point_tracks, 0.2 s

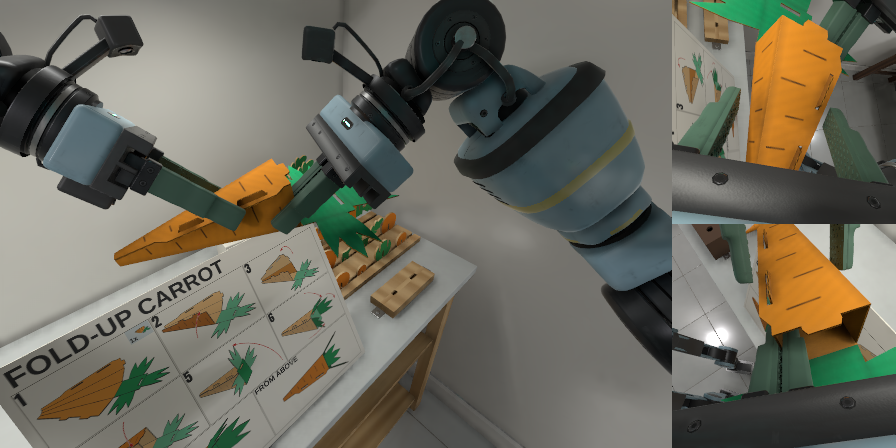R -51 -7 324, -71 67 23, -34 -61 72, 1. L -111 -19 313, 73 44 53, 45 27 -85, 70. Base. Camera 1352, 0 -81 -59
0: (372.4, 128.5, 0.297)
1: (286.6, 222.5, 0.316)
2: (281.8, 210.0, 0.332)
10: (78.1, 130.7, 0.250)
11: (227.9, 215.2, 0.275)
12: (214.1, 194.1, 0.352)
base: (0.000, 0.000, 0.000)

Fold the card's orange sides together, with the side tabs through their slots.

0: (370.2, 127.4, 0.299)
1: (283.3, 220.7, 0.314)
2: (280.3, 210.6, 0.330)
10: (72.7, 140.6, 0.242)
11: (231.8, 220.9, 0.279)
12: (212.1, 190.5, 0.350)
